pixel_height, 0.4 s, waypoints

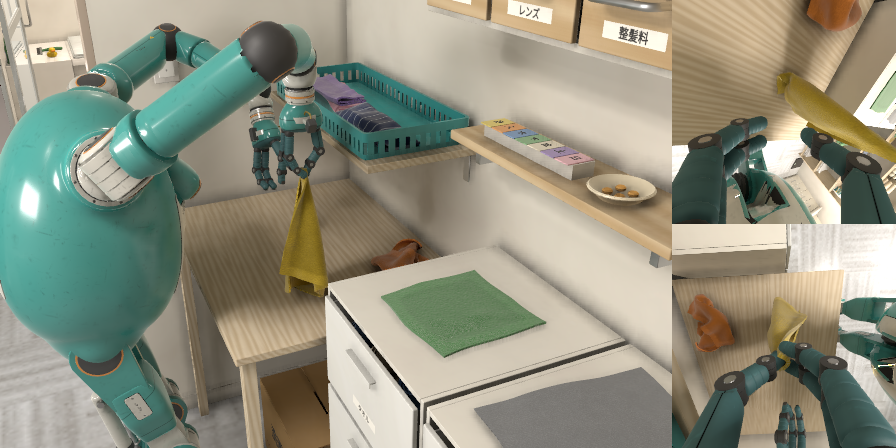R -84 542 1391, -1 100 -1, -92 -1 -38, 0, tips 0 -6 146, 12 3 147, -12 6 147. L -164 641 1573, 18 83 -52, 62 -51 -60, 36, tips 0 27 145, 12 -26 146, -12 -27 146. Base. Camera 868, -1 43 90, 100 3 0

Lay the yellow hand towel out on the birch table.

R302168327498500499501t500518490i500487493m500486493 L274183216485475512499t500500501i500500501m500501501 B500500500
